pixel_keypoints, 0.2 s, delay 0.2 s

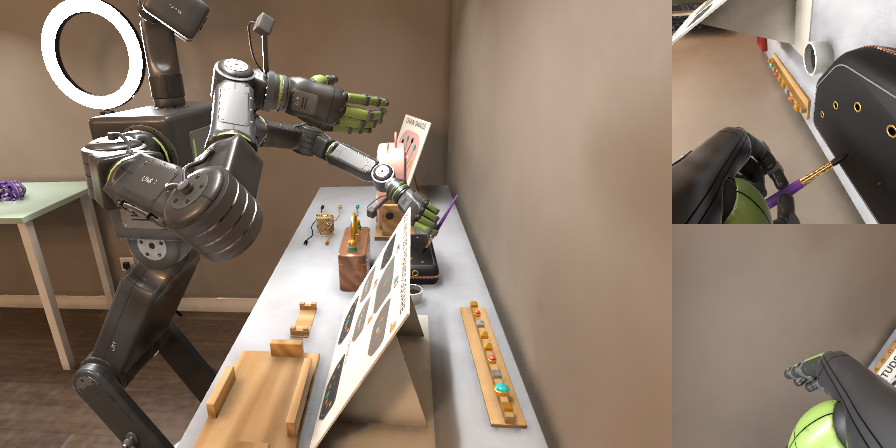R 37 -238 824, 63 -29 72, 73 53 -43, 96, tips 15 -12 123, 21 106 124, 4 106 125, -13 107 122, -28 104 102. L 276 21 1219, 84 55 6, 15 -33 93, 0, tips 18 -36 106, 19 -54 108, 7 -45 63, -10 -43 56, -22 -42 51. Base. Camera 577, -5 -94 -35

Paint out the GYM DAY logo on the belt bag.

R475312500496284500544323500 L565471511600505511601509512t501491496i502510493m500500500r499500500l500500500 B500500500
